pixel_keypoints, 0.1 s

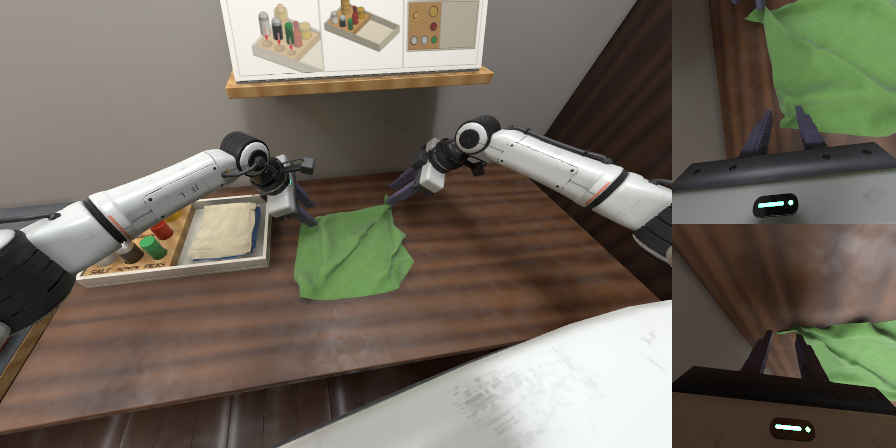R 161 -87 679, -41 32 86, -30 84 -45, 43. L -66 -27 631, 33 34 88, 15 90 -41, 43. Base. Head -19 49. Camera 1303, 0 -66 -75

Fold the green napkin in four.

R594415461563437470560467461 L444448458469501462466463469 B500500500 E501500
